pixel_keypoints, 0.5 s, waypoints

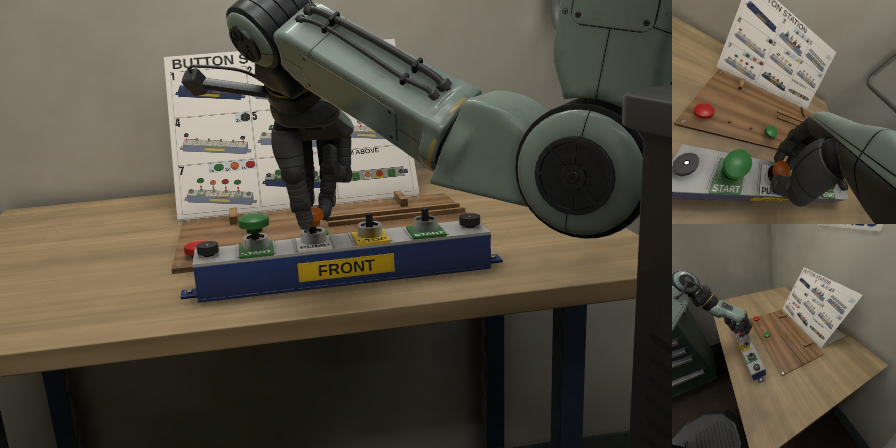R -32 -18 901, 7 95 30, 28 -30 91, 19, tips 19 37 148, 31 75 150, 7 76 150, -13 52 68. Base. Camera 331, -7 -95 -29

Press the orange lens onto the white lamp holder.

R466346504471493511477484496t503528490i498487496m500486494r500500500 B500500500
